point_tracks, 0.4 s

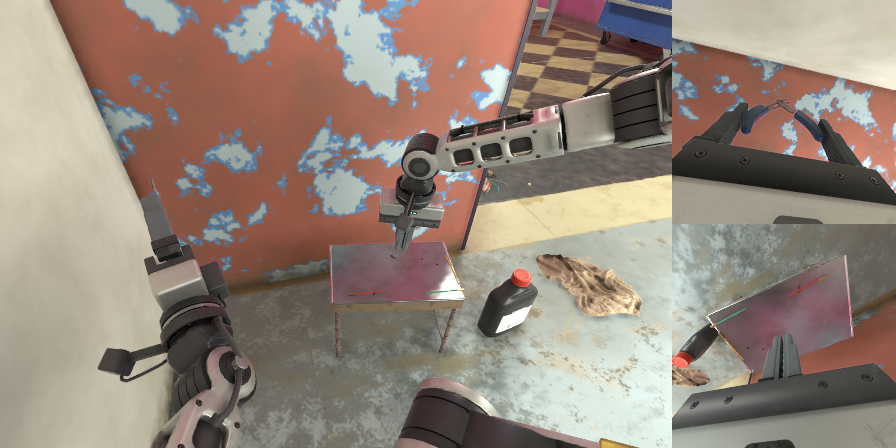R 133 40 742, -4 72 69, -99 -11 6, 2. L -217 13 464, -48 -70 53, 9 -64 -76, 96. Camera 838, -1 -76 -65
0: (411.8, 197.3, 0.659)
1: (406.0, 243.2, 0.741)
2: (395.2, 241.9, 0.743)
10: (189.6, 310.9, 0.400)
11: (150.0, 201.6, 0.419)
12: (175.1, 259.0, 0.508)

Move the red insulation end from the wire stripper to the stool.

0: (444.0, 215.3, 0.717)
1: (438.3, 257.5, 0.796)
2: (429.2, 258.1, 0.795)
10: (189.7, 310.8, 0.400)
11: (150.0, 201.5, 0.419)
12: (175.1, 258.6, 0.508)
